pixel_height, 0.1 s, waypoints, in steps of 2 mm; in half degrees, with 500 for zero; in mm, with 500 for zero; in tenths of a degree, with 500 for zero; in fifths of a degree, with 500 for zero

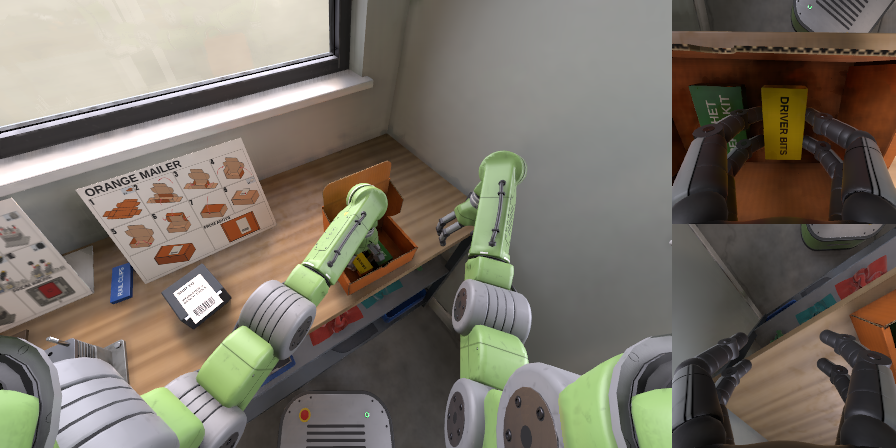R 359 620 434, 0 100 0, -100 0 1, 80, tips 18 -48 147, 18 48 147, -18 48 146, -18 -49 147. L 66 685 400, -1 100 0, -87 -1 -50, 40, tips 19 27 146, 18 -28 146, -18 -28 146, -18 28 146. Base. Head 0 52. Camera 1564, 0 79 62, 100 0 0

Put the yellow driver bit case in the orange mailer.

R458236472500500500499t500500500i500500501m500500501r500500500 L357259435501500499485t500497499i500505499m500505499r500495499 B500501500
